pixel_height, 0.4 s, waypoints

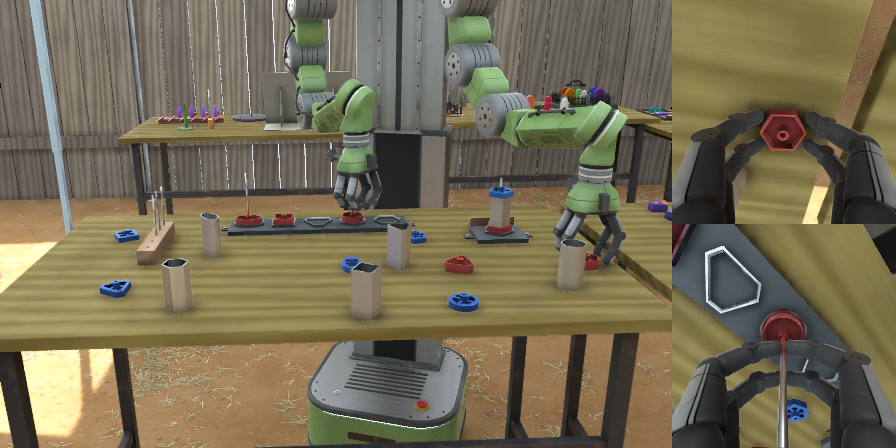R 47 433 1438, 3 100 -3, 68 0 74, 1, tips 18 -9 130, 18 8 130, -18 7 130, -18 -7 130. L 484 456 1183, 0 100 0, 99 0 13, 47, tips 18 32 147, 18 -31 147, -18 -31 147, -18 32 147. Base. Camera 478, 0 31 95, 100 2 0

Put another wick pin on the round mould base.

R358209046500500500499t500502499i500496499m500498499r500502499 L586254022500500500499t500500500i500500500m500500500r500500500
